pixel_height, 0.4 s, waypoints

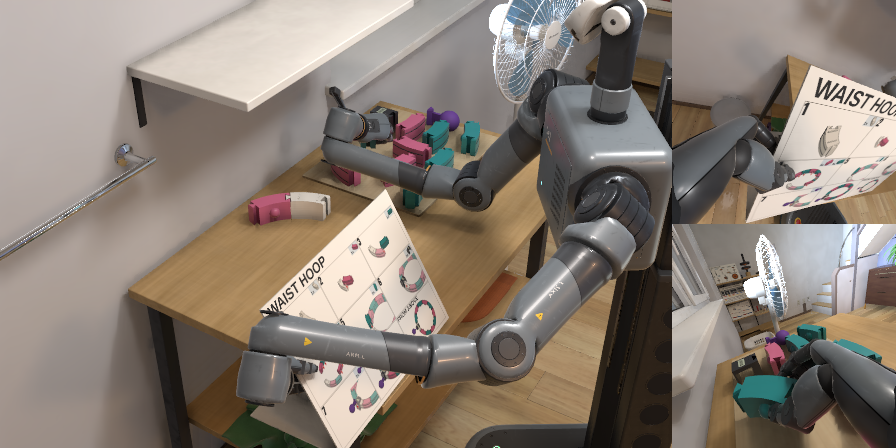R 61 1111 2030, -17 66 73, 97 0 23, 32, tips 17 21 123, 26 69 124, 6 69 124, -14 67 121. L -71 1056 1109, 67 50 55, 74 -51 -44, 0, tips 17 -39 124, 24 -52 125, 6 -53 124, -13 -53 121. Camera 1205, -1 57 82, 100 2 0

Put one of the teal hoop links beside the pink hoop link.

R356121134500473500486t503534489i498481494m500488496r500494498 L305368149500500500500t508466482i498520491m500507496r500507497
